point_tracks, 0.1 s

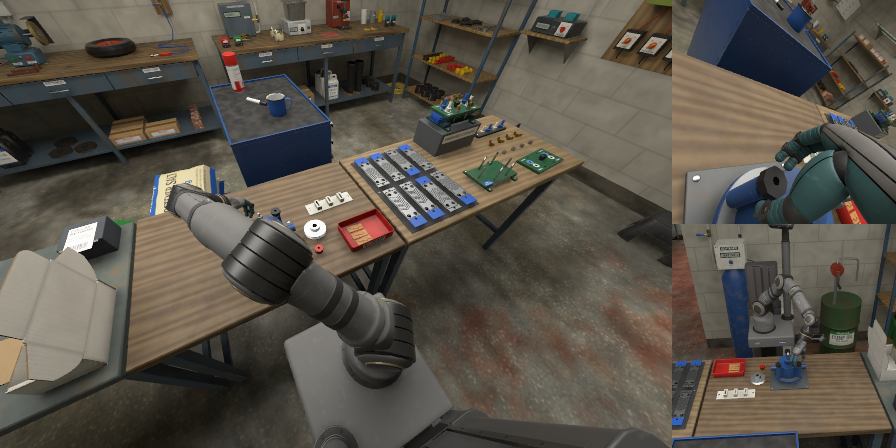R -285 -10 684, 0 63 78, 39 -72 58, 44, tips 12 11 104, 20 67 105, 5 67 105. Base. Camera 659, 0 -63 -78
0: (227.0, 190.8, 0.590)
1: (235.0, 227.4, 0.665)
2: (248.1, 212.6, 0.702)
3: (0.012, 0.011, 0.104)
4: (0.020, 0.067, 0.105)
5: (0.005, 0.067, 0.105)
base: (0.000, 0.000, 0.000)

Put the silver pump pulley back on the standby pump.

0: (224.4, 176.6, 0.556)
1: (232.9, 217.9, 0.629)
2: (247.2, 201.0, 0.671)
3: (0.013, 0.007, 0.104)
4: (0.020, 0.071, 0.105)
5: (0.005, 0.071, 0.105)
